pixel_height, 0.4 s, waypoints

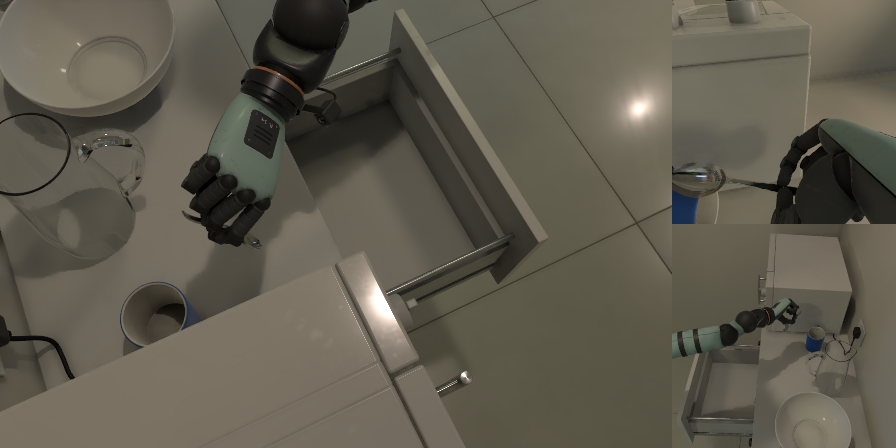R -136 570 216, -70 57 -43, 20 -42 -89, 0, tips 16 37 108, 21 53 109, 5 44 65, -12 42 57, -28 39 52. Base. Camera 1007, 0 93 36, 100 0 0

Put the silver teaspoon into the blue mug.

R130264461496482524500t501503499i500497499m500500500r500500500l500500500 B500500500
